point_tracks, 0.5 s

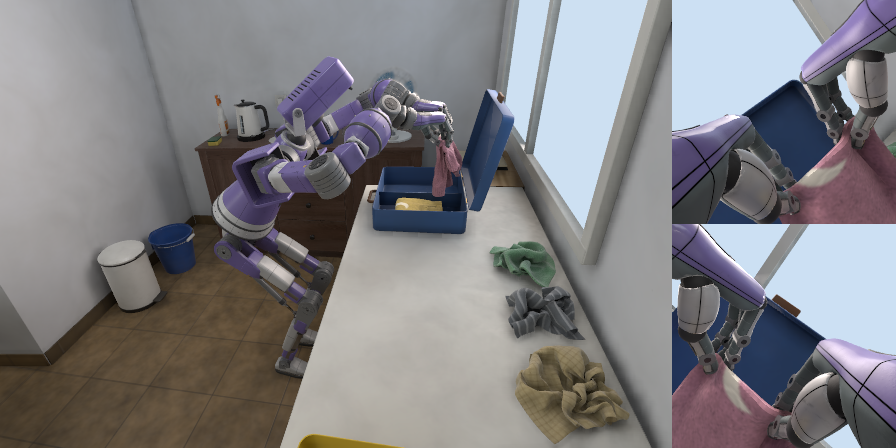R 336 -255 1207, 55 69 46, 82 -54 -18, 1, tips 15 34 125, 21 51 126, 3 50 127, -13 47 121. L 356 -300 1285, 48 86 18, -69 25 68, 1, tips 15 -35 125, 22 -52 126, 3 -51 127, -12 -47 121. Base. Camera 690, -7 -87 -49
0: (425.7, 109.3, 1.151)
1: (439.9, 143.1, 1.209)
2: (445.8, 139.2, 1.205)
3: (0.015, 0.034, 0.125)
4: (0.021, 0.051, 0.126)
5: (0.003, 0.050, 0.127)
6: (-0.013, 0.047, 0.121)
10: (426.5, 99.5, 1.264)
11: (439.6, 133.9, 1.292)
12: (445.2, 131.3, 1.278)
13: (0.015, -0.035, 0.125)
14: (0.022, -0.052, 0.126)
15: (0.003, -0.051, 0.127)
16: (-0.012, -0.047, 0.121)
base: (0.000, 0.000, 0.000)

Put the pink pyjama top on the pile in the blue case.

0: (431.0, 123.7, 1.168)
1: (445.0, 156.2, 1.226)
2: (450.5, 152.6, 1.222)
3: (0.021, 0.074, 0.105)
4: (0.019, 0.027, 0.114)
5: (0.005, 0.036, 0.119)
10: (431.4, 112.5, 1.281)
11: (444.4, 146.0, 1.309)
12: (449.7, 143.7, 1.296)
13: (0.020, -0.075, 0.105)
14: (0.018, -0.026, 0.113)
15: (0.006, -0.037, 0.118)
